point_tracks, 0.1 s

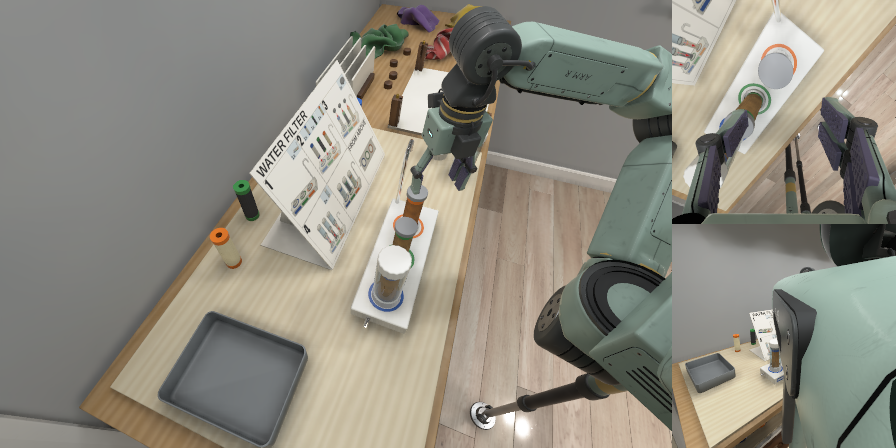R 190 -80 604, 2 58 81, 97 -21 12, 72. Base. Camera 685, -2 -59 -81
0: (454.2, 127.6, 0.506)
1: (413.2, 185.0, 0.598)
2: (458.9, 175.6, 0.610)
base: (0.000, 0.000, 0.000)

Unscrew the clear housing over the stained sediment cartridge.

0: (440.8, 144.9, 0.478)
1: (398.6, 199.4, 0.574)
2: (449.4, 195.6, 0.577)
